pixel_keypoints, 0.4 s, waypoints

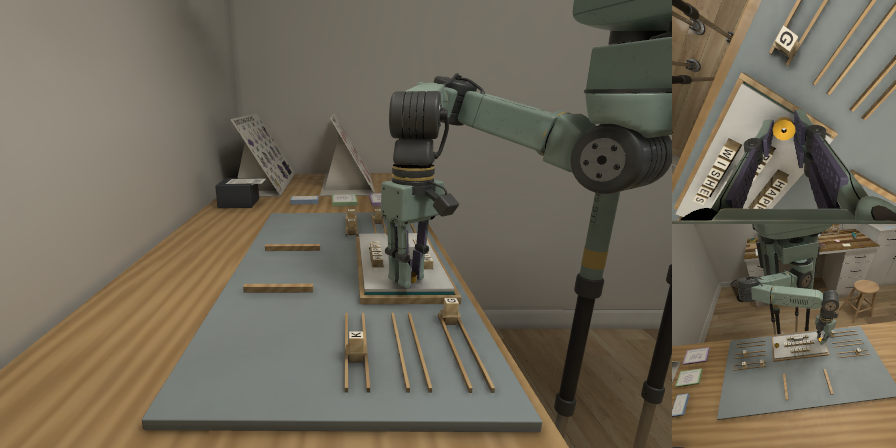R 119 76 685, 1 96 29, -85 16 -49, 25. Base. Camera 340, -2 -95 -30

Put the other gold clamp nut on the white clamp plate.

R574463501584572474560567528 B500500500
